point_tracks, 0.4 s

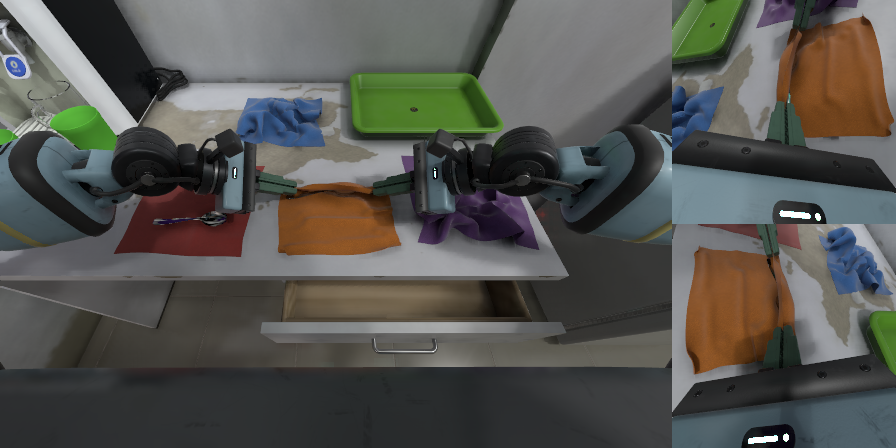R 84 -66 447, -76 7 64, 0 -99 11, 2. L -88 -68 450, 76 7 65, 1 99 -11, 2. Base. Head 0 57. Camera 496, 0 -54 -84
0: (448.5, 174.4, 0.370)
1: (380.1, 193.3, 0.446)
2: (379.8, 181.8, 0.448)
10: (219.6, 174.0, 0.372)
11: (287.9, 192.4, 0.449)
12: (288.0, 181.1, 0.451)
base: (0.000, 0.000, 0.000)
head: (-0.002, 1.001)

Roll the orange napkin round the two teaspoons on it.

0: (448.7, 182.0, 0.369)
1: (380.1, 199.5, 0.445)
2: (379.8, 187.0, 0.447)
10: (219.1, 181.6, 0.371)
11: (287.6, 198.5, 0.448)
12: (287.8, 185.8, 0.450)
head: (-0.004, 0.999)
